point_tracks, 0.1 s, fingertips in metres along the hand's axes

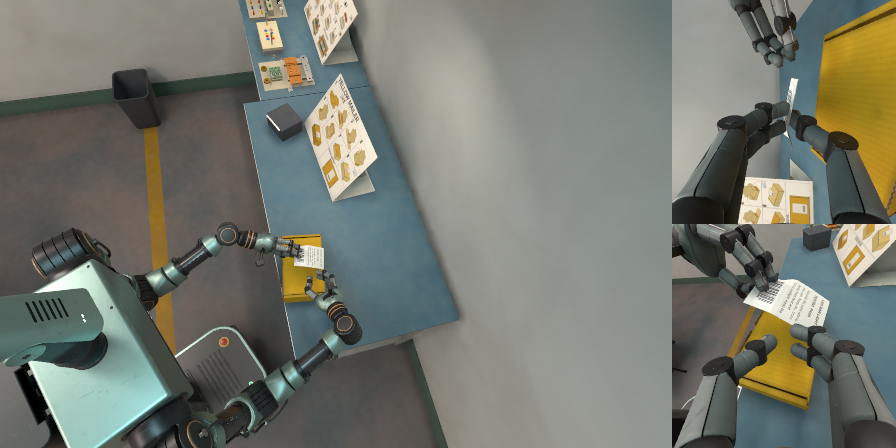R -69 178 1239, -44 -53 72, 89 -32 32, 13, tips 0 -16 146, 12 14 147, -12 14 146. L -130 98 1250, 90 29 32, -42 40 81, 0, tips 0 10 146, 12 -1 145, -12 -4 145. Base. Camera 2167, 8 -41 -91
0: (330.1, 301.2, 1.152)
1: (309.9, 278.4, 1.233)
2: (318.9, 274.8, 1.244)
3 thumb: (0.000, -0.016, 0.146)
4 index: (0.012, 0.014, 0.147)
5 middle: (-0.012, 0.014, 0.146)
10: (261.8, 242.4, 1.212)
11: (295.3, 253.1, 1.259)
12: (297.3, 251.1, 1.242)
13 thumb: (0.000, 0.010, 0.146)
14 index: (0.012, -0.001, 0.145)
15 middle: (-0.012, -0.004, 0.145)
base: (0.000, 0.000, 0.000)

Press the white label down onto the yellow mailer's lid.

0: (329.7, 300.1, 1.153)
1: (309.5, 277.5, 1.235)
2: (318.6, 273.9, 1.245)
5 middle: (-0.012, 0.014, 0.147)
10: (261.6, 241.6, 1.214)
11: (295.0, 252.3, 1.260)
12: (297.0, 250.3, 1.244)
13 thumb: (0.000, 0.003, 0.143)
14 index: (0.012, 0.003, 0.142)
15 middle: (-0.012, 0.000, 0.143)
base: (-0.002, -0.003, 0.000)
